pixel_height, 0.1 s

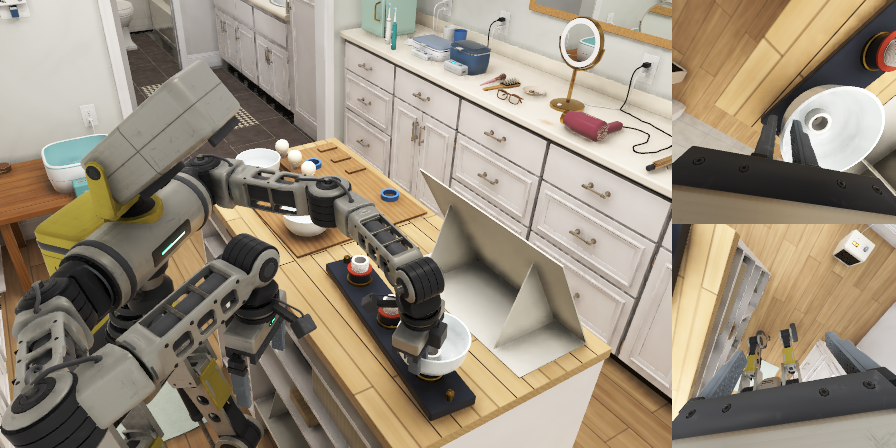R -113 670 611, 0 100 0, -33 0 -94, 110. L 147 771 722, 8 99 12, 52 -14 85, 20. Base. Camera 881, 0 55 83, 100 0 0

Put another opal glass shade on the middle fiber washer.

R261368211 L417358116 B500500500
